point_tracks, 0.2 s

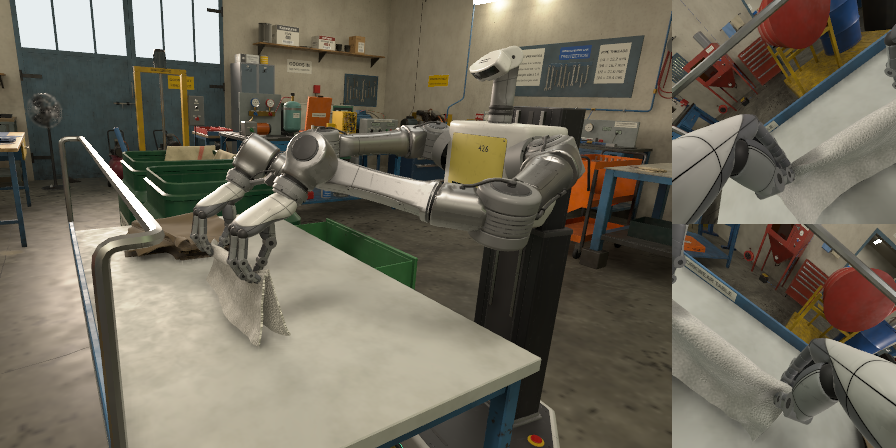R -268 54 990, -3 96 27, -85 12 -52, 4, tips 18 45 132, 20 65 136, 6 64 135, -11 59 132. L -149 86 798, -3 96 27, 85 -12 52, 2, tips 18 -44 132, 18 -63 136, 5 -61 135, -11 -56 131. Base. Camera 1236, 4 -96 -26
0: (213.4, 194.9, 0.958)
1: (221.0, 246.5, 0.996)
2: (210.5, 248.0, 0.984)
3: (0.018, 0.045, 0.132)
4: (0.020, 0.065, 0.136)
5: (0.006, 0.064, 0.135)
6: (-0.011, 0.059, 0.132)
10: (251.3, 206.2, 0.766)
11: (258.2, 269.6, 0.804)
12: (247.0, 271.7, 0.793)
13: (0.018, -0.044, 0.132)
14: (0.018, -0.063, 0.136)
15: (0.005, -0.061, 0.135)
16: (-0.011, -0.056, 0.131)
base: (0.000, 0.000, 0.000)

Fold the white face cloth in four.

0: (216.2, 191.8, 0.961)
1: (223.4, 243.3, 0.999)
2: (214.7, 244.7, 0.989)
3: (0.021, 0.073, 0.117)
4: (0.022, 0.042, 0.126)
5: (0.006, 0.053, 0.130)
6: (-0.011, 0.059, 0.131)
10: (254.6, 202.5, 0.769)
11: (262.1, 265.6, 0.808)
12: (251.8, 267.6, 0.798)
13: (0.022, -0.076, 0.116)
14: (0.021, -0.040, 0.126)
15: (0.006, -0.051, 0.130)
